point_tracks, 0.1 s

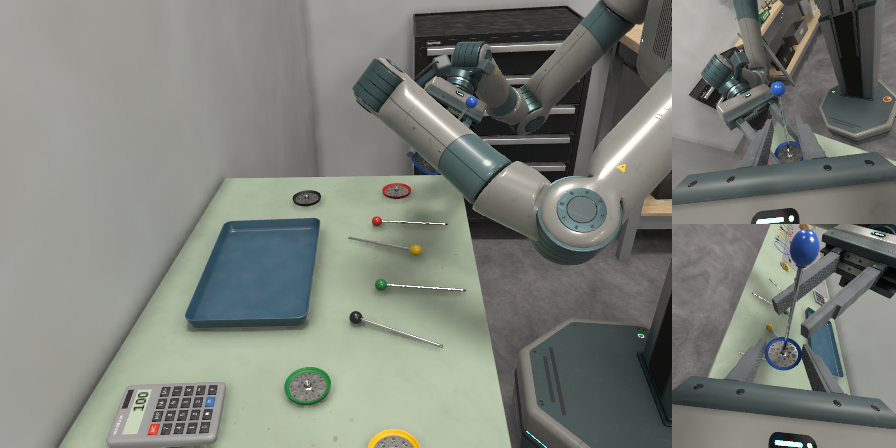R 188 -131 1089, -40 87 -29, -88 -45 -13, 66. L 217 -183 1037, 57 10 81, 50 74 -44, 40. Camera 609, -7 -85 -52
0: (448.4, 109.9, 1.123)
1: (446.1, 167.9, 1.095)
2: (409.6, 147.9, 1.083)
10: (420.3, 111.1, 0.939)
11: (457.2, 138.5, 1.023)
12: (438.8, 117.9, 1.050)

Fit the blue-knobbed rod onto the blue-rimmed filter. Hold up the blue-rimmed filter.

0: (444.3, 111.2, 1.108)
1: (443.0, 170.8, 1.089)
2: (408.7, 156.4, 1.082)
10: (434.1, 108.8, 0.908)
11: (458.5, 138.4, 1.008)
12: (436.3, 118.4, 1.029)
